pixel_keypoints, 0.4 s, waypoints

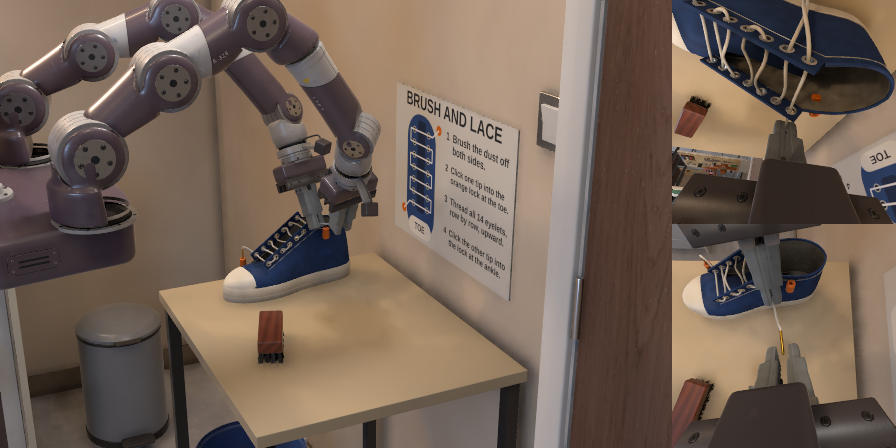R 8 -1 1776, -13 66 74, 84 -32 44, 12. L -39 -4 1854, 29 96 1, 84 -26 48, 1. Base. Camera 782, -1 -94 -35

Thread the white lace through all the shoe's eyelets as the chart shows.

R513432499494504498514493501 L460408499483494499476498501 B500500500
